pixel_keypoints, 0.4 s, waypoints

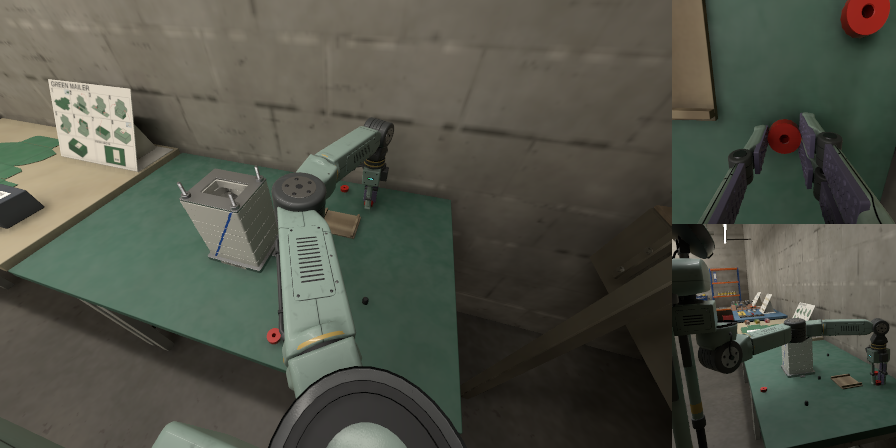R 115 -81 844, 0 70 72, 27 -69 67, 30. Base. Camera 570, 0 -70 -71

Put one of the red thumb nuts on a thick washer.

R512380349511438376510431356 B500500500
